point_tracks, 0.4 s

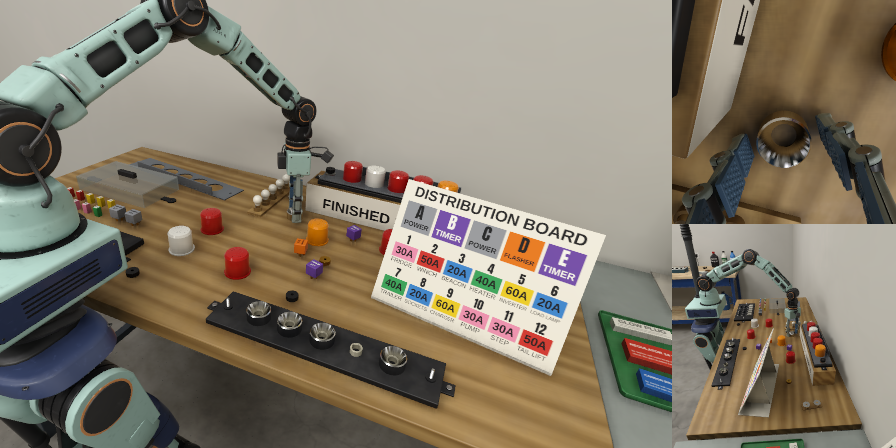R -116 -41 1133, -8 87 49, 21 49 -84, 62. Base. Camera 558, 8 -87 -49
0: (295.7, 168.9, 1.074)
1: (292.4, 202.1, 1.168)
2: (296.0, 215.5, 1.098)
base: (0.000, 0.000, 0.000)

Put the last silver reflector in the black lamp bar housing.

0: (295.6, 168.9, 1.074)
1: (292.8, 203.6, 1.159)
2: (295.5, 213.9, 1.106)
